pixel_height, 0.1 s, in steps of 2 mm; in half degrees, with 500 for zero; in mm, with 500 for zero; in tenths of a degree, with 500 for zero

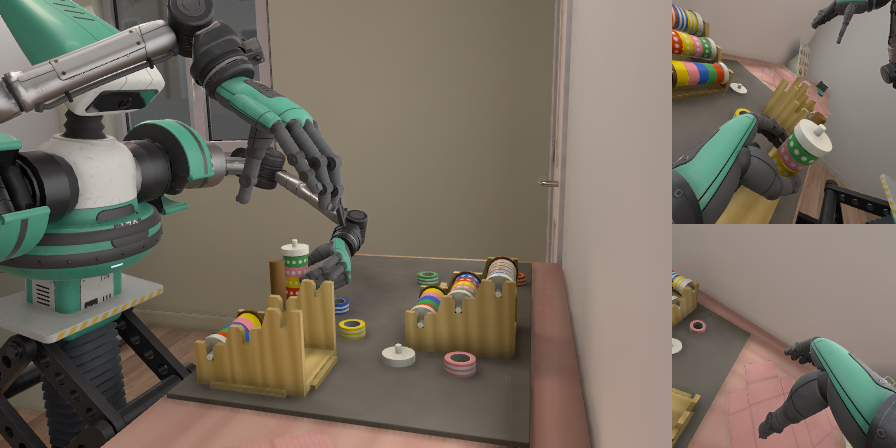R -59 101 662, 0 100 0, 91 0 -41, 96, tips 15 -12 123, 21 106 124, 4 106 125, -13 107 122, -28 104 102. L -82 326 1084, -82 35 -45, -49 0 87, 48, tips 15 -15 124, 24 -78 126, 6 -78 126, -10 -40 66, -21 -39 59. Base. Camera 1260, -1 20 98, 100 4 0

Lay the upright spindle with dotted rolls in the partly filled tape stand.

R287195579 L299277467500500500478t500490500i500510500m500507500r500500500l500500500 B500500500
